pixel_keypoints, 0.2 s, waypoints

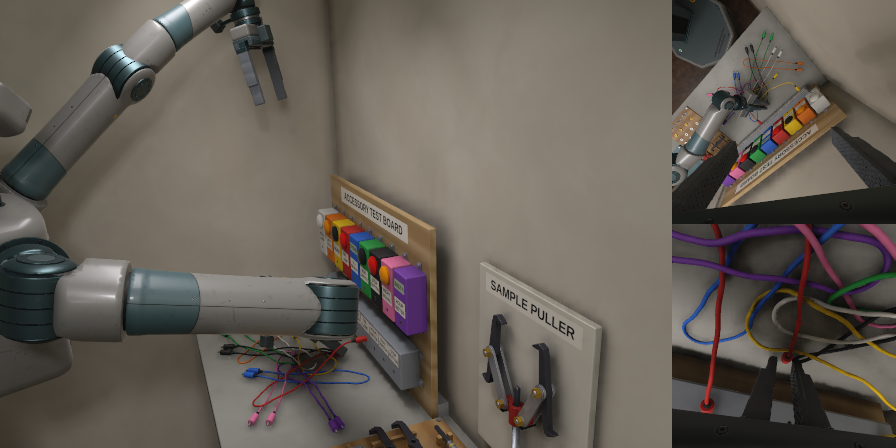R 5 304 1395, 61 57 55, -55 -20 81, 20. L -156 -304 1364, 28 94 21, 28 -29 92, 128. Base. Camera 1572, -6 -96 -28

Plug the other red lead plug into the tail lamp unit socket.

R466650496501690496493681496 L419235500 B500500500
